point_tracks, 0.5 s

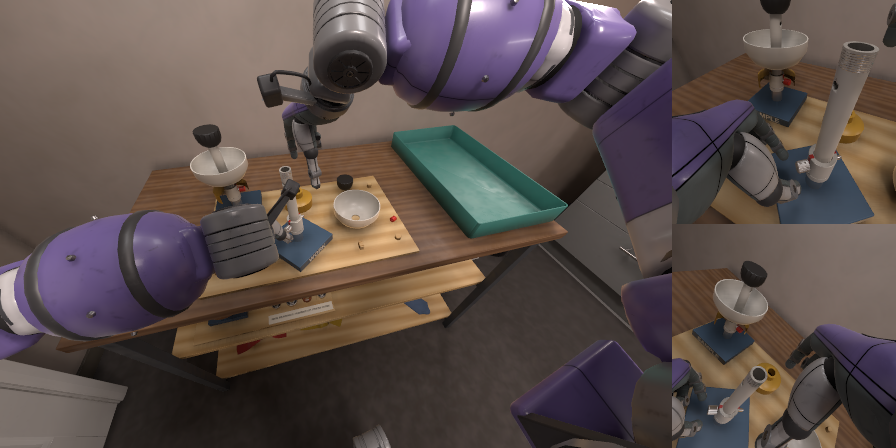R -59 -107 408, -4 67 74, -48 -66 58, 58, tips 15 -4 124, 15 95 125, 6 43 74, -10 41 66. L -117 21 470, 35 27 90, 83 36 -43, 16, tips 15 -25 124, 15 -69 126, 7 -44 74, -10 -40 66. Base. Head -24 47. Camera 448, 0 -68 -73
0: (297.2, 91.3, 0.319)
1: (311.7, 175.9, 0.385)
2: (294.8, 153.9, 0.430)
3: (0.015, -0.004, 0.124)
4: (0.015, 0.095, 0.125)
5: (0.006, 0.043, 0.074)
6: (-0.010, 0.041, 0.066)
10: (236.8, 215.5, 0.363)
11: (285.4, 236.1, 0.463)
12: (273.1, 229.7, 0.478)
13: (0.015, -0.025, 0.124)
14: (0.015, -0.069, 0.126)
15: (0.007, -0.044, 0.074)
16: (-0.010, -0.040, 0.066)
base: (0.000, 0.000, 0.000)
head: (-0.413, 0.820)

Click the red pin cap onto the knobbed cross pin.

0: (371.0, 118.4, 0.386)
1: (365.1, 183.3, 0.457)
2: (352.9, 171.8, 0.484)
3: (0.016, 0.018, 0.107)
4: (0.017, 0.071, 0.108)
6: (-0.010, 0.041, 0.065)
10: (221.9, 229.5, 0.365)
11: (285.2, 236.2, 0.451)
12: (274.1, 233.2, 0.472)
15: (0.007, -0.044, 0.073)
16: (-0.010, -0.041, 0.065)
